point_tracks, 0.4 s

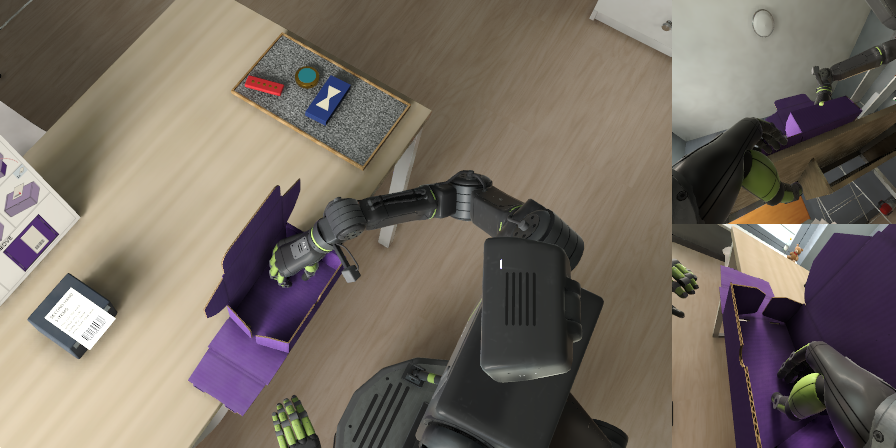R -83 114 1609, -3 44 90, -96 24 -15, 22, tips 15 29 124, 20 65 125, 4 66 125, -13 65 121, -28 67 109. L -85 380 1574, -39 -75 53, 3 56 83, 61, tips 15 -9 124, 21 -84 125, 4 -85 125, -12 -85 121, -27 -88 109. Base. Camera 2306, 4 -42 -91
0: (294.7, 254.4, 1.501)
1: (305.1, 275.0, 1.612)
2: (285.9, 280.0, 1.606)
3: (0.015, 0.029, 0.124)
4: (0.020, 0.065, 0.125)
5: (0.004, 0.066, 0.125)
6: (-0.013, 0.065, 0.121)
7: (-0.028, 0.067, 0.109)
10: (315.9, 462.7, 1.510)
11: (295.2, 416.0, 1.607)
12: (292.1, 401.6, 1.541)
13: (0.015, -0.009, 0.124)
14: (0.021, -0.084, 0.125)
15: (0.004, -0.085, 0.125)
16: (-0.012, -0.085, 0.121)
17: (-0.027, -0.088, 0.109)
base: (0.000, 0.000, 0.000)

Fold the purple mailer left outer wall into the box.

0: (295.5, 256.7, 1.512)
1: (307.6, 277.0, 1.622)
2: (288.7, 282.1, 1.617)
3: (0.015, 0.028, 0.125)
4: (0.021, 0.065, 0.125)
5: (0.004, 0.064, 0.126)
10: (311.7, 459.1, 1.513)
11: (291.3, 412.7, 1.611)
12: (288.0, 398.1, 1.544)
13: (0.015, -0.008, 0.124)
16: (-0.012, -0.086, 0.121)
